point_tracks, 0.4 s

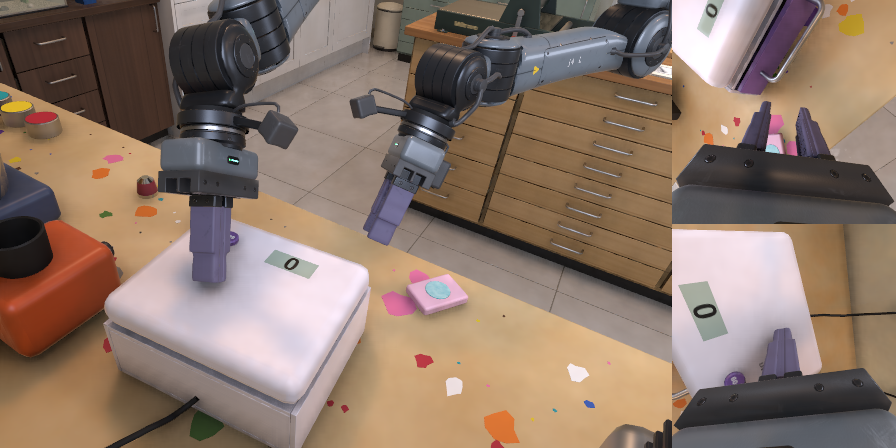R -126 45 470, -3 100 -1, -41 -2 -91, 0. L 55 7 614, -41 90 17, -6 -21 98, 35. Camera 454, 7 -80 -60
0: (211.9, 147.9, 0.471)
1: (214.9, 267.8, 0.479)
2: (201.7, 269.2, 0.461)
10: (418.0, 142.6, 0.594)
11: (374.5, 223.6, 0.641)
12: (380.7, 232.8, 0.588)

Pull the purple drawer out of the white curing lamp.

0: (212.8, 152.1, 0.475)
1: (216.1, 270.7, 0.484)
2: (203.1, 272.3, 0.466)
10: (349.4, 126.1, 0.615)
11: (325.4, 214.6, 0.643)
12: (315.2, 212.5, 0.598)
